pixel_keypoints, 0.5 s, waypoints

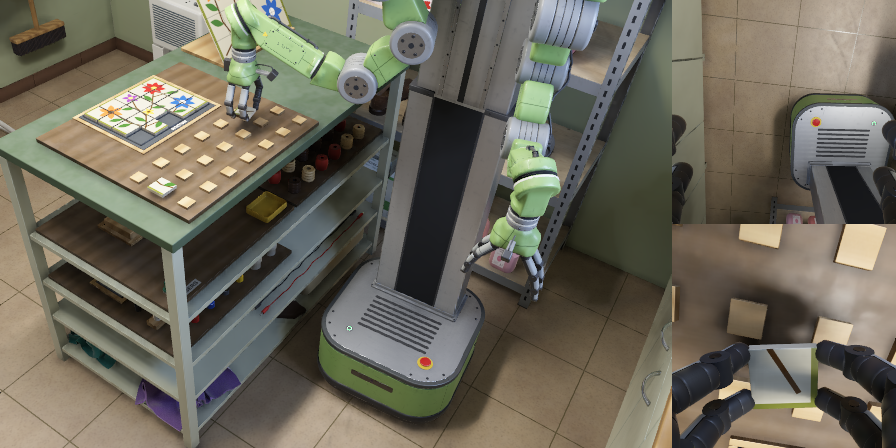R -237 -296 1779, -8 75 66, -33 60 -73, 41, tips 18 -29 146, 18 28 146, -18 29 146, -18 -29 146. L 343 107 1418, -8 75 66, -88 -36 30, 126, tips 18 74 147, 18 -74 147, -18 -74 147, -18 74 147. Base. Camera 1034, 8 -75 -66

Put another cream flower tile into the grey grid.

R350279470350334468355348475t500515496i500477493m500478493r500523493 L678512500630556500697596500
